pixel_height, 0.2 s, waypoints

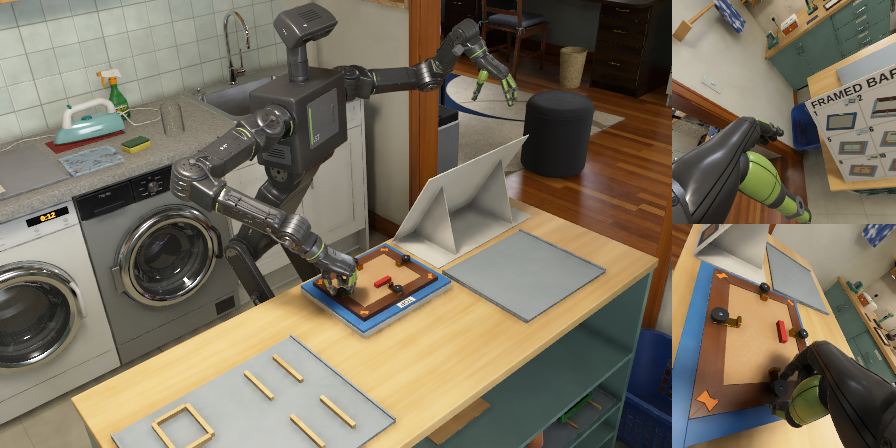R -43 1000 1376, 0 100 0, 100 0 10, 14, tips 15 26 124, 15 67 125, 6 44 70, -10 40 63, -22 41 55. L 445 730 1967, 0 100 0, -85 0 52, 96, tips 15 12 123, 21 -106 124, 4 -106 125, -13 -107 122, -28 -104 102. Base. Camera 1061, -3 50 86, 100 6 0

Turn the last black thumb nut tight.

R340289061500500500495t500505500i500495500m500500504r500500503l501498505 L492099330500500500500 B500500500
